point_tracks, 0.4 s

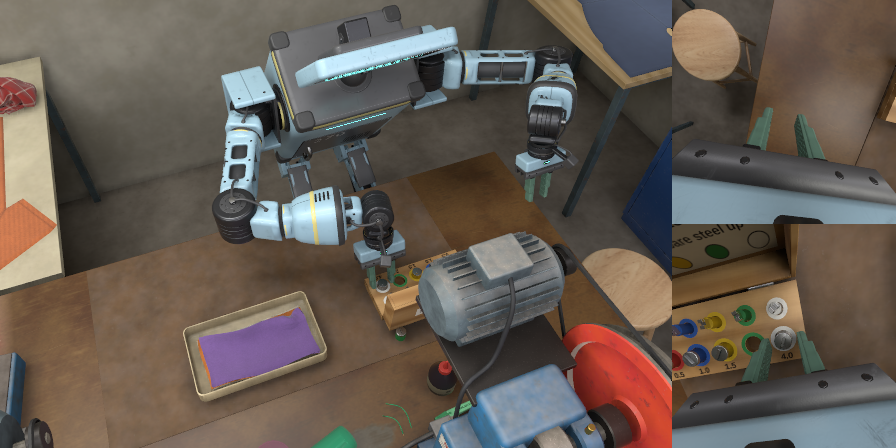R 110 135 1413, 10 78 61, -93 29 -22, 36. L 509 -77 1492, 11 79 60, -93 30 -22, 32. Base. Camera 1239, -1 -62 -78
0: (378.0, 240.7, 1.340)
1: (391.5, 275.3, 1.420)
2: (370.1, 282.6, 1.407)
10: (540.1, 152.1, 1.420)
11: (526.6, 195.8, 1.486)
12: (544.0, 190.0, 1.498)
base: (0.000, 0.000, 0.000)

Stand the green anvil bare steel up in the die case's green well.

0: (364.6, 233.3, 1.311)
1: (380.7, 267.5, 1.393)
2: (360.2, 277.3, 1.377)
10: (540.1, 152.0, 1.420)
11: (526.5, 195.7, 1.486)
12: (543.9, 189.9, 1.498)
